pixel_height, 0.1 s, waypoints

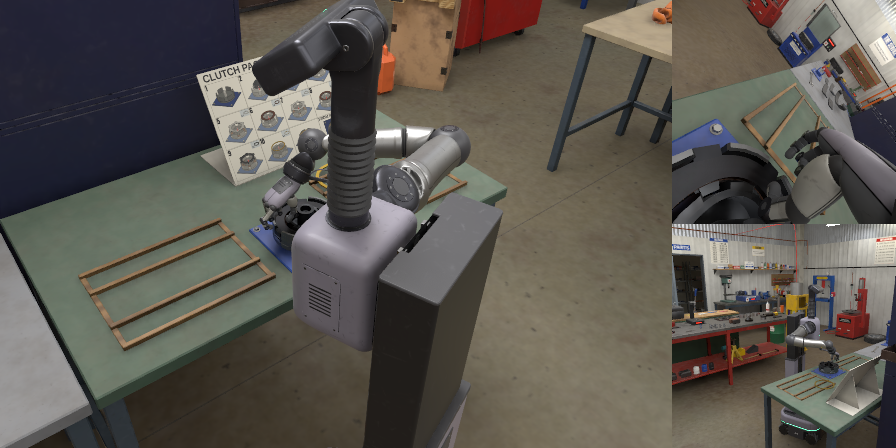R -107 860 1073, -3 100 -1, -79 -3 -61, 21, tips 14 18 91, 13 66 92, 5 37 54, -8 36 48. Base. Camera 928, 1 62 78, 100 -2 0

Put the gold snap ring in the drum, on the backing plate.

R284211098501502499504t499495500i499501499m500499508r500499507
